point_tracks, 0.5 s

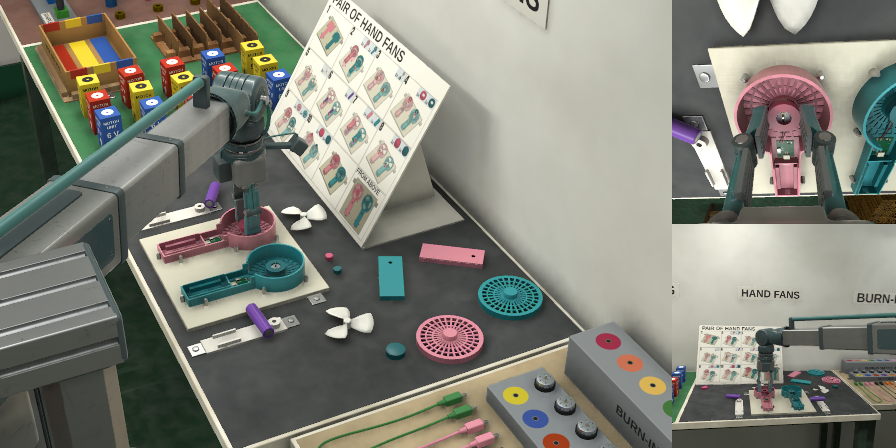R -144 -8 1829, 1 82 58, 42 52 -74, 30. Camera 1084, -1 -82 -58
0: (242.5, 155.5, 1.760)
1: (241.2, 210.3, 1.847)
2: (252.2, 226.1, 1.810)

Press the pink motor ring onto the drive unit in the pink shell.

0: (242.8, 162.8, 1.767)
1: (242.7, 218.8, 1.851)
2: (251.2, 231.1, 1.822)
